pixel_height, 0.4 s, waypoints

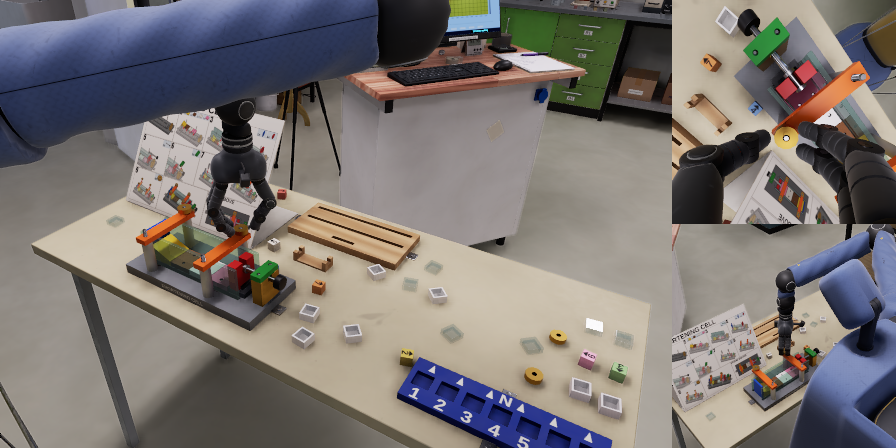R -194 588 935, -4 100 0, -97 -3 -26, 32, tips 0 -28 177, 15 26 178, -15 27 178. Base. Camera 727, 1 53 85, 100 -2 0

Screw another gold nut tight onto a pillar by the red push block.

R240222139500410500499t500501500i500500500m500500500 B500500501
